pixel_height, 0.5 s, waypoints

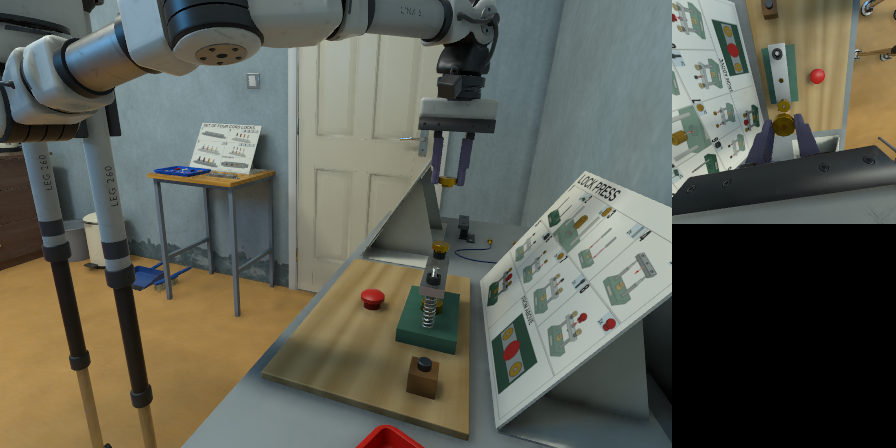R 187 93 584, 0 100 0, -97 0 24, 28. Base. Camera 352, 1 29 96, 100 -4 0

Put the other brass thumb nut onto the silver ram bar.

R445184257500380501494
